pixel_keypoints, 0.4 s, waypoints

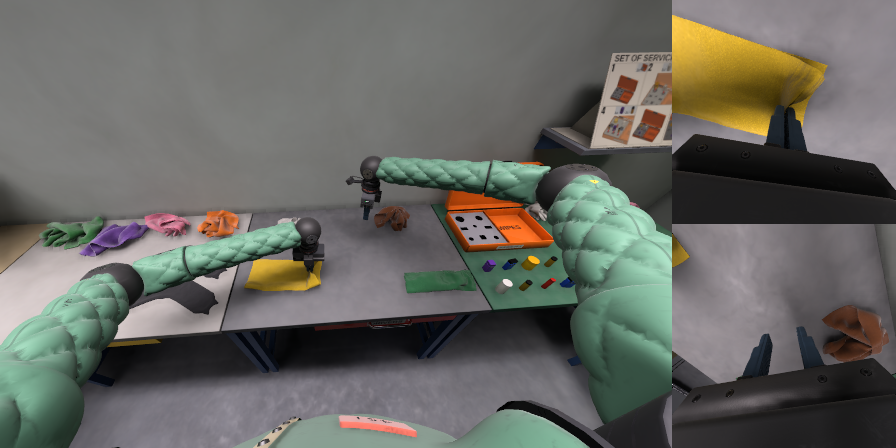R 128 -44 928, 0 71 70, 26 -67 69, 35. L -101 170 870, -5 71 70, 100 1 6, 3. Base. Head -5 44. Camera 1582, 0 -71 -70

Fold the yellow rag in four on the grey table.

R533447500 L472532494477562495468562494 B500500500
